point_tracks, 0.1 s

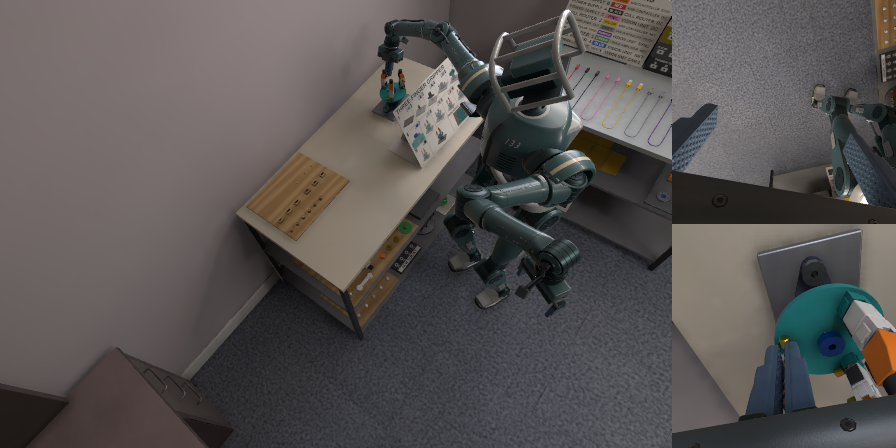R 248 -711 2005, 0 67 75, 77 47 -42, 4. L 507 173 1083, 15 50 85, -36 -78 52, 110. Base. Camera 1548, -15 -50 -85
0: (390.1, 47.2, 1.916)
1: (385.6, 71.2, 2.010)
2: (389.7, 72.8, 2.000)
10: (547.3, 272.1, 0.980)
11: (519.5, 269.7, 1.116)
12: (550.3, 313.7, 1.049)
base: (0.000, 0.000, 0.000)

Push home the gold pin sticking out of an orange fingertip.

0: (389.8, 47.3, 1.916)
1: (385.0, 71.2, 2.011)
2: (389.7, 73.0, 2.000)
